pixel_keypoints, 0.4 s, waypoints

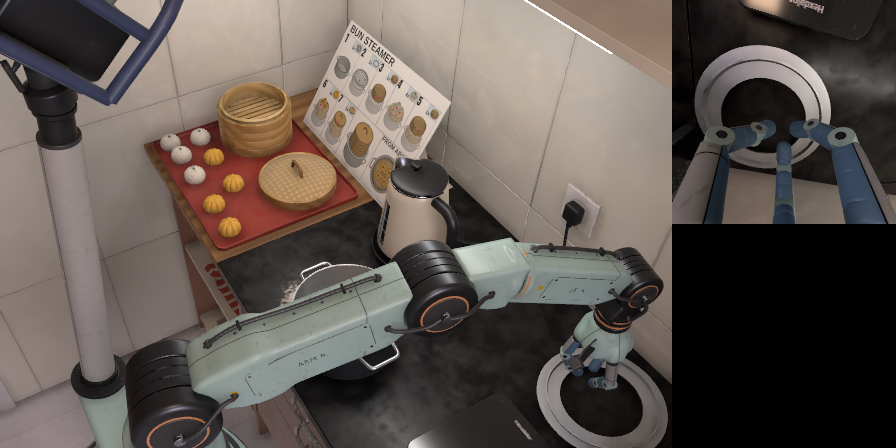R 450 264 1263, 0 72 70, -24 -68 70, 19, tips 0 -19 145, 14 8 144, -15 9 144. Base. Camera 1159, 0 -71 -70

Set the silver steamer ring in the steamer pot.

R763653506751732502742696509t500495502i506504503m495504502 B500500500
